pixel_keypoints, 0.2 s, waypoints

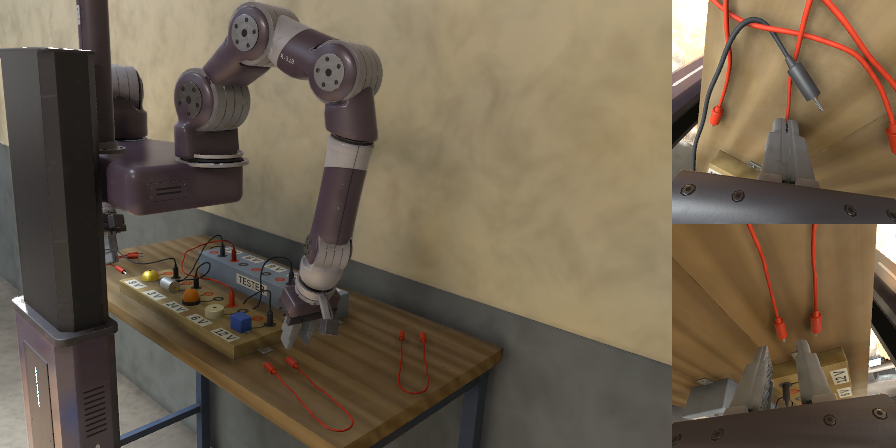R -73 209 1041, -27 76 59, -84 11 -53, 27. L -612 95 1544, 21 97 -12, 42 2 91, 0. Base. Camera 1348, 5 -97 -25

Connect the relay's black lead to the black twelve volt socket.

R476600500 L270490502279553499275554504 B500500500
